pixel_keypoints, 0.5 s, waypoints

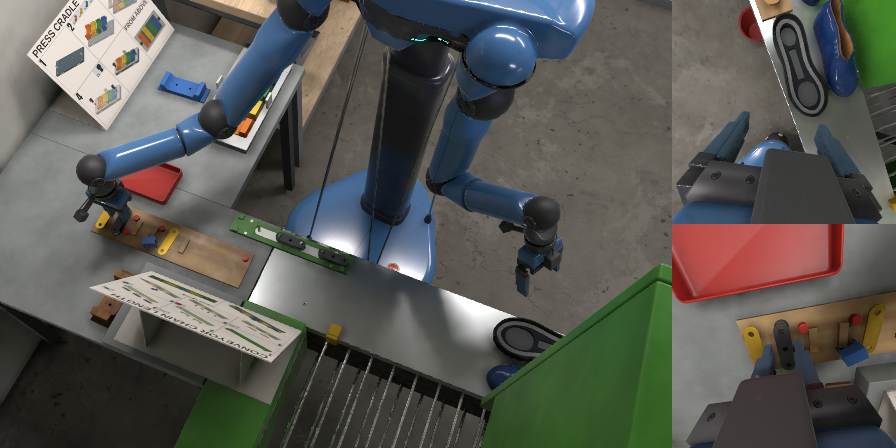R -579 -29 1696, -3 43 90, 93 34 -13, 29. L 480 127 1507, 20 67 72, -79 54 -29, 94. Base. Camera 1589, 4 -43 -90

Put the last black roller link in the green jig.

R275458518 L701529500 B500500500
